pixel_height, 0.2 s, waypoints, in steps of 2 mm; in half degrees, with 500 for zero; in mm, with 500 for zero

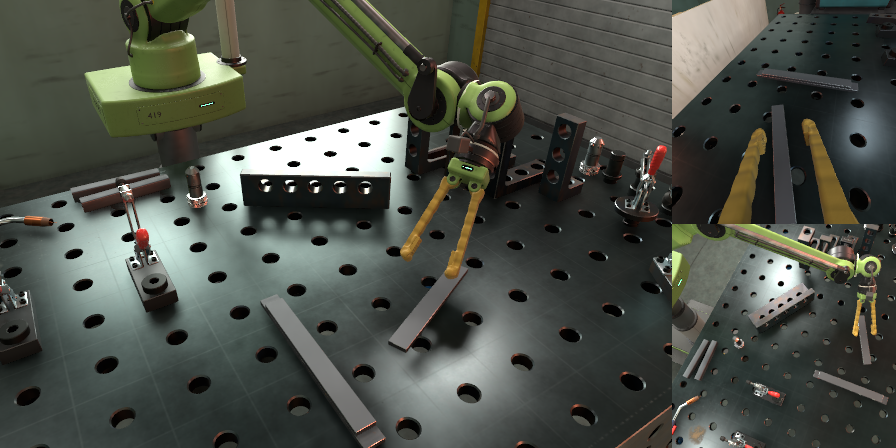R 139 487 617, -43 67 -60, -84 -7 53, 56. Camera 1419, -1 56 83, 100 1 0

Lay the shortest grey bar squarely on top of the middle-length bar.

R433272456496506493500
